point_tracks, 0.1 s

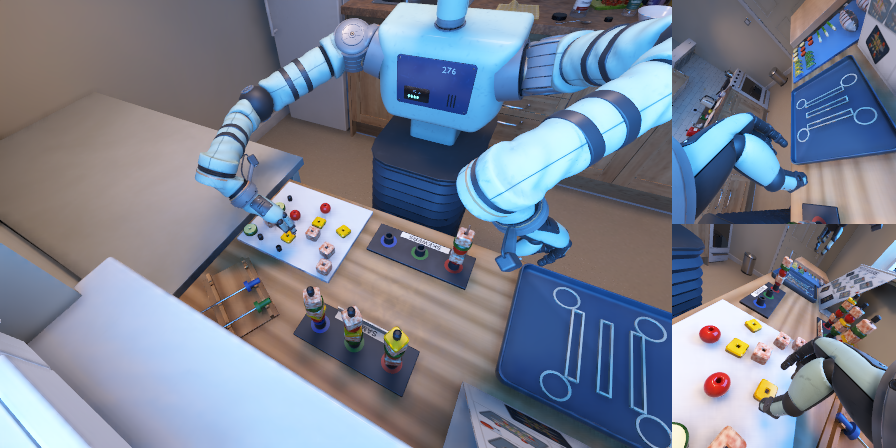R -126 4 752, 21 45 87, 77 47 -43, 31, tips 13 9 104, 13 69 105, 5 36 62. L 298 60 484, 7 60 80, -100 8 3, 27, tips 13 -12 105, 12 -66 106, 6 -37 62. Base. Camera 634, -8 -63 -77
0: (262.9, 199.5, 0.648)
1: (276.0, 219.9, 0.763)
2: (290.6, 229.7, 0.742)
3: (0.013, 0.009, 0.104)
4: (0.013, 0.069, 0.105)
5: (0.005, 0.036, 0.062)
10: (564.7, 213.6, 0.389)
11: (509.9, 262.6, 0.485)
12: (540.3, 260.2, 0.484)
13: (0.013, -0.012, 0.105)
14: (0.012, -0.066, 0.106)
15: (0.006, -0.037, 0.062)
base: (0.000, 0.000, 0.000)

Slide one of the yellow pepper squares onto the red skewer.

0: (265.1, 205.8, 0.663)
1: (277.5, 225.8, 0.778)
2: (292.7, 234.3, 0.757)
10: (565.1, 213.8, 0.389)
11: (510.2, 262.6, 0.485)
12: (540.6, 260.3, 0.483)
15: (0.006, -0.037, 0.061)
